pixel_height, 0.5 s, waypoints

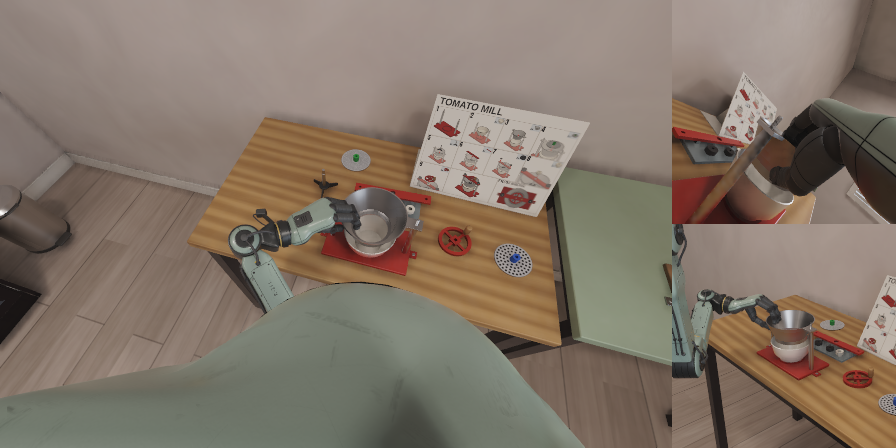R 23 656 408, 68 70 21, 64 -71 29, 29, tips 19 31 148, 27 79 150, 5 78 150, -17 79 145. Camera 802, 0 85 52, 100 0 0

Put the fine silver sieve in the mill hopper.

R337214187500499500518t501491501i501511500m500512500r500512500
